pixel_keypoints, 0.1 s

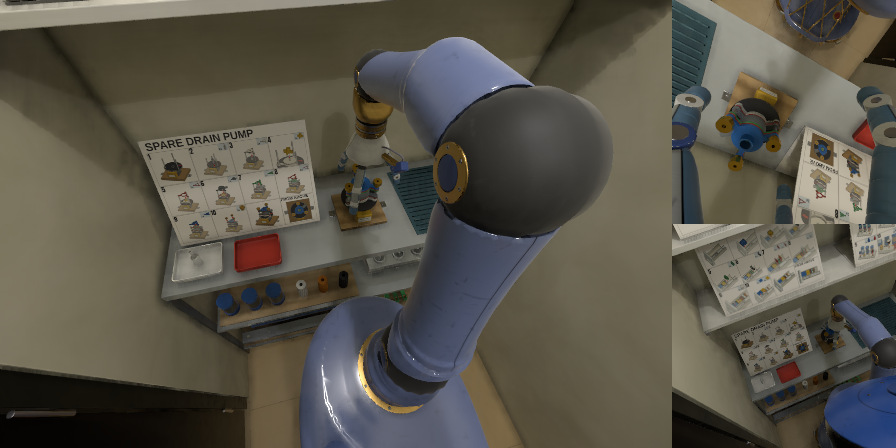R 67 -96 631, 0 58 82, -98 15 -11, 142, tips 0 -82 147, 71 41 147, -71 41 147. Base. Head -11 55. Camera 674, 0 -58 -82

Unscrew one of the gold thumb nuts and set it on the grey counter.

R533376509559444479498429537t500509500i492495500m508495500 B500500500
